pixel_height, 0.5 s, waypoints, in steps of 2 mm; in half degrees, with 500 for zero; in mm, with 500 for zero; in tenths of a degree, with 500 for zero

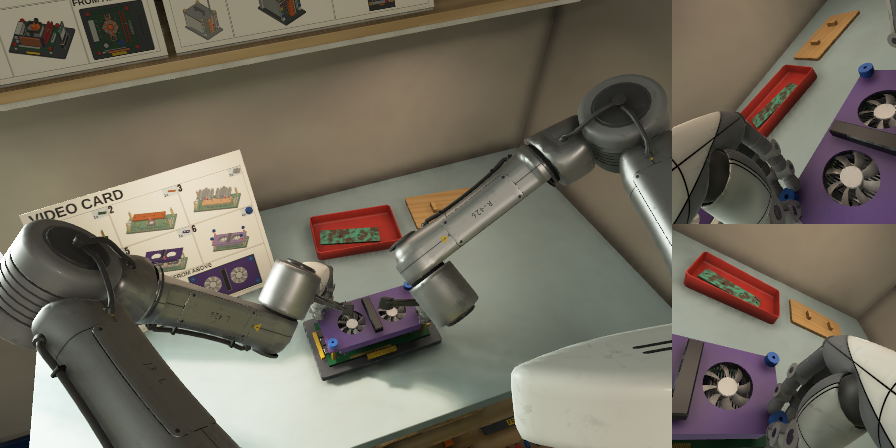R 143 829 564, -1 100 0, 17 0 98, 7, tips 17 40 133, 27 63 135, 6 64 135, -11 45 61. L -54 829 579, -1 100 -1, -17 -1 -99, 7, tips 17 -39 134, 26 -62 135, 6 -63 134, -11 -44 65. Base. Camera 1734, -2 72 70, 100 3 0

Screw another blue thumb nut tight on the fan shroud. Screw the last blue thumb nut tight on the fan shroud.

R424312453500636499493t499508497i498495498m501496498r500501499 L319308452500637498493t500493498i499504499m501503499r500499496 B500500500
